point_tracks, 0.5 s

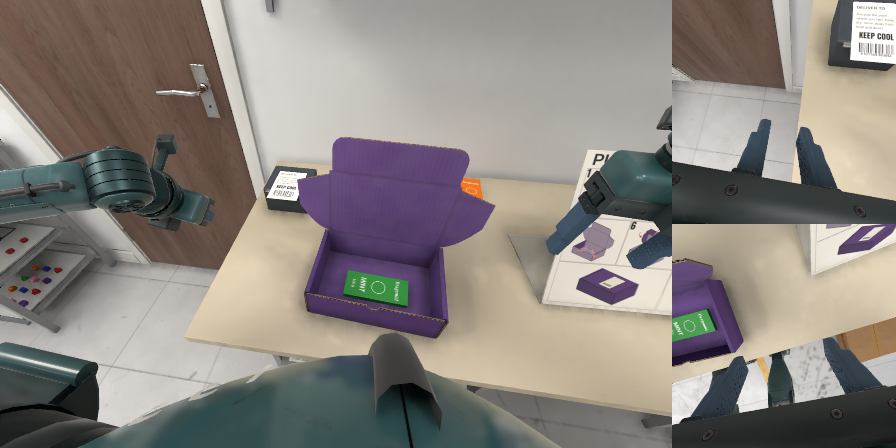R 322 32 326, 0 66 75, 97 18 -16, 82. L -271 -22 526, -6 14 99, 96 28 2, 29. Base. Head 11 46. Camera 503, 0 -69 -72
0: (697.6, 169.1, 0.236)
1: (552.0, 241.1, 0.333)
2: (645.3, 256.9, 0.318)
10: (162.7, 197.5, 0.407)
11: (210.1, 215.5, 0.526)
12: (186.0, 208.6, 0.525)
base: (0.000, 0.000, 0.000)
head: (0.187, 0.803)

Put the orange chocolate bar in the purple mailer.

0: (697.7, 169.2, 0.236)
1: (552.1, 241.2, 0.333)
2: (645.5, 257.0, 0.318)
10: (162.9, 197.5, 0.407)
11: (210.1, 215.5, 0.526)
12: (186.1, 208.6, 0.525)
base: (0.036, 0.062, 0.020)
head: (0.186, 0.800)
